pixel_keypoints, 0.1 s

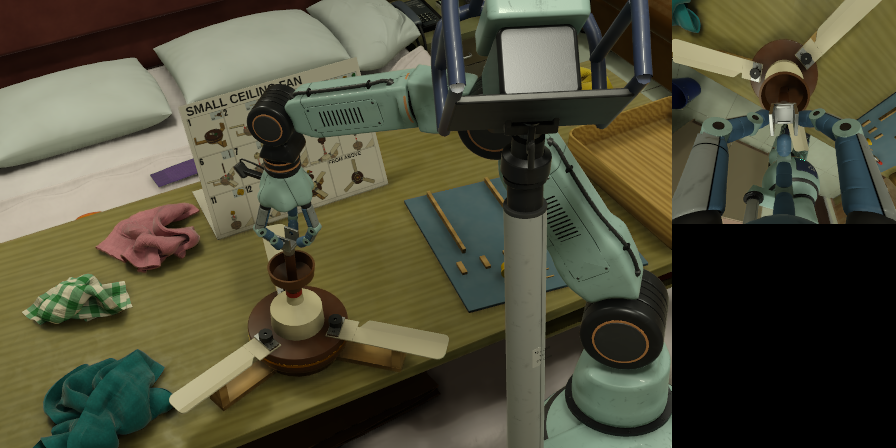R -77 22 1528, 6 76 65, 88 -35 32, 29, tips 0 -25 146, 20 12 146, -16 10 144. Base. Camera 1290, -6 -76 -65

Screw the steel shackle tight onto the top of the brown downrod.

R449436500448523501463514498t500510497i491493496m506497498 B500500500
